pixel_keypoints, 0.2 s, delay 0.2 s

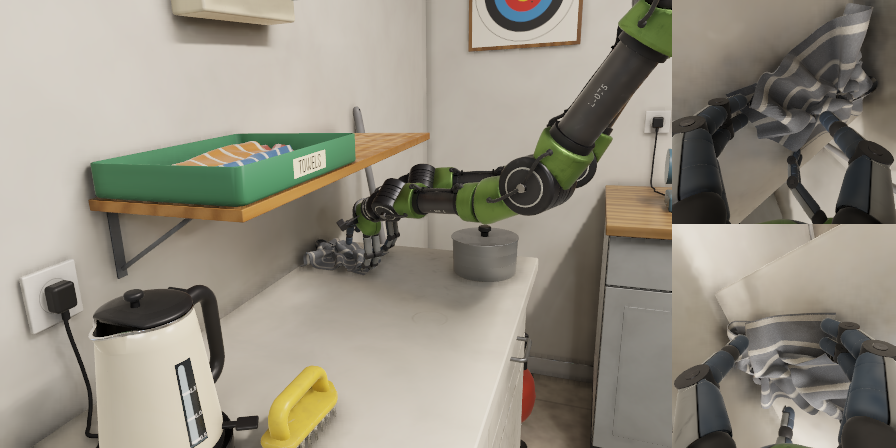R 98 37 1514, -31 80 51, 71 55 -43, 79, tips 0 -49 145, 12 48 147, -12 48 147. L 56 73 1392, -17 76 63, -44 -63 64, 80, tips 0 49 146, 12 -48 147, -12 -48 147. Base. Camera 482, -5 -96 -26

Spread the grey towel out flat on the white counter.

R546470505518507505546539502t500500500i500500500m500500500 L528491507510526507529565503t500500500i500500500m500500500 B500500500
